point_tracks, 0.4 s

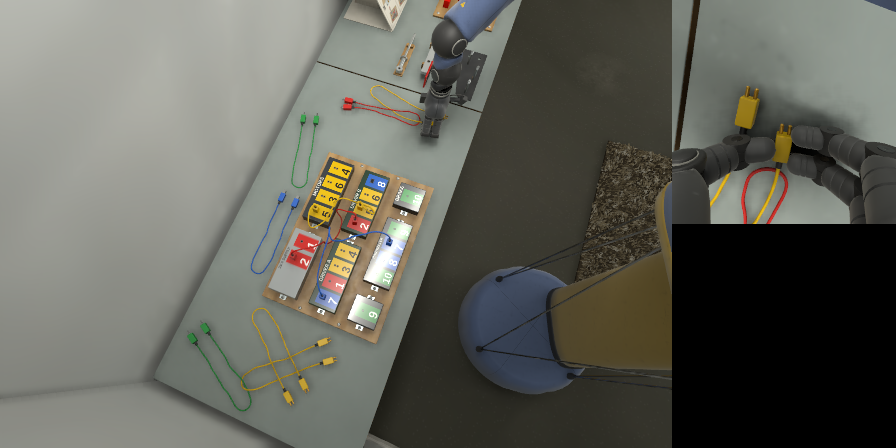R 306 -325 1309, 5 32 95, -16 94 -31, 12, tips 0 -19 158, 15 16 160, -15 13 160. Base. Camera 2005, -5 -32 -95
0: (435.0, 102.0, 1.195)
1: (428.4, 119.9, 1.314)
2: (427.6, 128.2, 1.304)
3: (0.000, -0.019, 0.158)
4: (0.015, 0.016, 0.160)
5: (-0.015, 0.013, 0.160)
base: (0.000, 0.000, 0.000)

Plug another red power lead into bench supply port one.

0: (435.7, 99.5, 1.184)
1: (428.8, 119.3, 1.300)
2: (428.3, 124.6, 1.294)
3: (0.000, -0.015, 0.156)
4: (0.015, 0.012, 0.158)
5: (-0.015, 0.011, 0.158)
